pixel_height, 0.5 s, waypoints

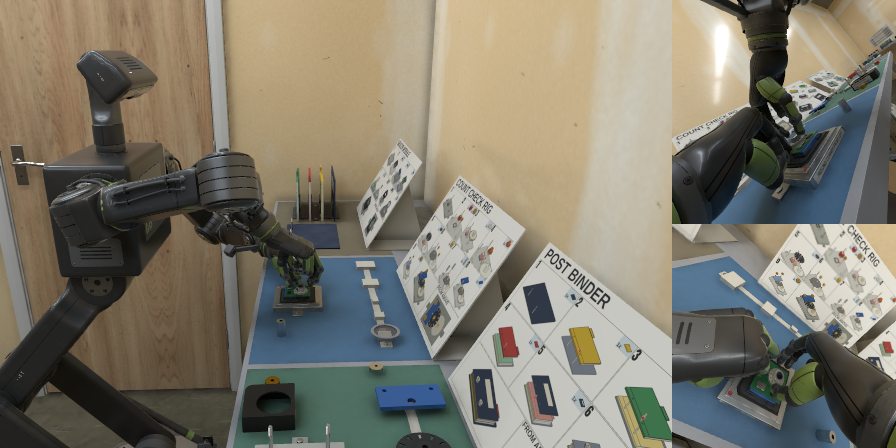R -80 511 1111, 7 100 0, 99 -7 8, 31, tips 15 24 125, 23 69 126, 6 70 125, -10 40 66, -21 39 59. L -82 529 1139, 47 65 -59, -40 76 52, 0, tips 21 -44 80, 17 -47 124, 6 -43 75, -10 -40 66, -22 -39 60. Base. Camera 565, 0 32 95, 100 -1 0

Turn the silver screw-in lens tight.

R299283046501469500500t500500500i501500500m500500500r500500499l500499499 L299284030501500501500t500500500i502510496m500499500r500500500l500500500 B500500500
